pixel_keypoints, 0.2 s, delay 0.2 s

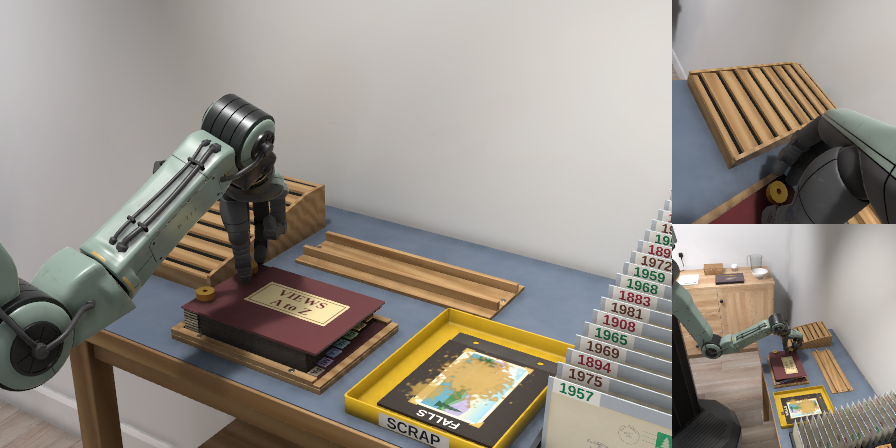R -120 51 1360, 1 91 41, 9 -41 91, 35, tips 20 29 149, 31 83 150, 8 83 150, -13 48 80. Base. Camera 666, -2 -91 -41

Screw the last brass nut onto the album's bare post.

R409434500411564506415545495t500510500i500490500m500491500r500500500 B500500500
